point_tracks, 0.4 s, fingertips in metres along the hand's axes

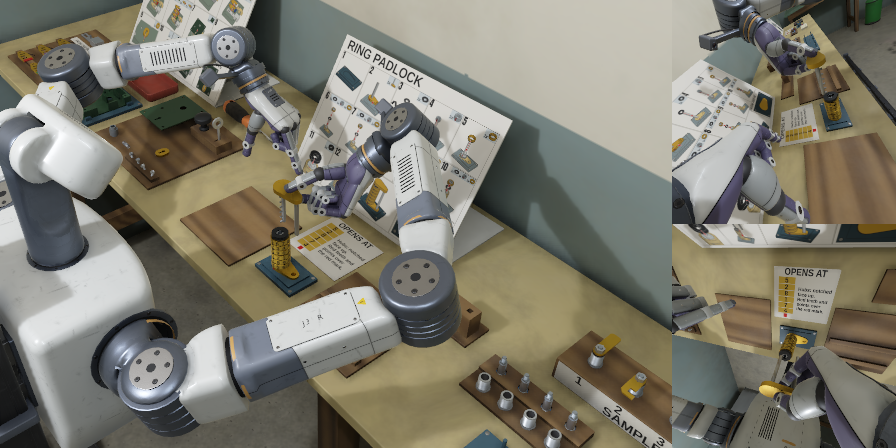R -71 -53 1260, -99 12 -1, 8 74 67, 0, tips 15 38 124, 16 56 125, 7 45 63, -10 43 56, -22 41 51. L -120 -122 1443, -9 84 53, -87 -32 37, 71, tips 15 12 123, 15 -105 124, 6 -44 74, -10 -40 66, -21 -39 59. Base. Camera 952, 1 -77 -64
0: (364.1, 182.6, 1.262)
1: (291.5, 186.6, 1.254)
2: (292.9, 195.8, 1.267)
3 thumb: (0.015, 0.038, 0.124)
4 index: (0.016, 0.056, 0.125)
5 middle: (0.007, 0.045, 0.063)
6 ring: (-0.010, 0.043, 0.056)
7 little: (-0.022, 0.041, 0.051)
10: (274.7, 100.3, 1.379)
11: (251.8, 152.1, 1.460)
12: (292.4, 166.0, 1.426)
13 thumb: (0.015, 0.012, 0.123)
14 index: (0.015, -0.105, 0.124)
15 middle: (0.006, -0.044, 0.074)
16 ring: (-0.010, -0.040, 0.066)
17 little: (-0.021, -0.039, 0.059)
base: (0.000, 0.000, 0.000)

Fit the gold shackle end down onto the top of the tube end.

0: (359.4, 187.4, 1.265)
1: (287.2, 186.7, 1.247)
2: (287.6, 196.6, 1.260)
3 thumb: (0.017, 0.054, 0.118)
4 index: (0.019, 0.038, 0.118)
5 middle: (0.007, 0.044, 0.063)
7 little: (-0.021, 0.041, 0.051)
10: (274.4, 100.2, 1.379)
11: (251.6, 152.1, 1.460)
12: (292.2, 165.9, 1.426)
13 thumb: (0.015, 0.011, 0.123)
16 ring: (-0.010, -0.041, 0.065)
17 little: (-0.021, -0.039, 0.060)
